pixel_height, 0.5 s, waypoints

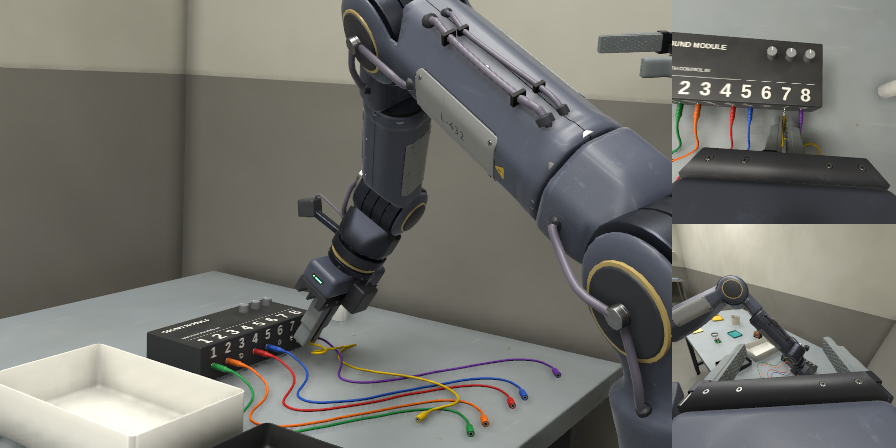R 324 -33 992, -99 8 -9, -11 -22 97, 110. L -19 338 1101, -41 86 30, 59 0 80, 5. Camera 371, 1 17 99, 100 -5 0

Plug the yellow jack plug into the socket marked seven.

R629054404 L303331033500500500495
